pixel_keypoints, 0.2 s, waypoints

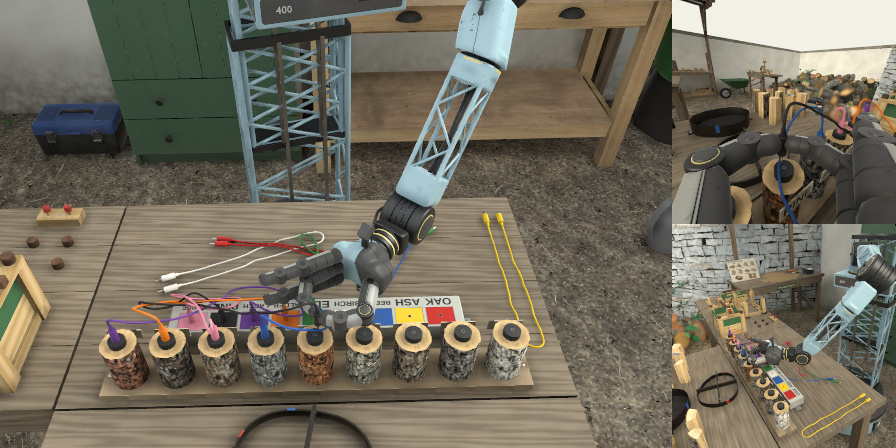R -33 153 967, -61 59 -53, -79 -41 45, 3, tips 0 -16 157, 30 101 174, 0 11 160, -30 104 173. Camera 1751, -1 -73 -69

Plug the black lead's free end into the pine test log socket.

R520569502482643504473635501t500520486i500507496m500469477r500502499
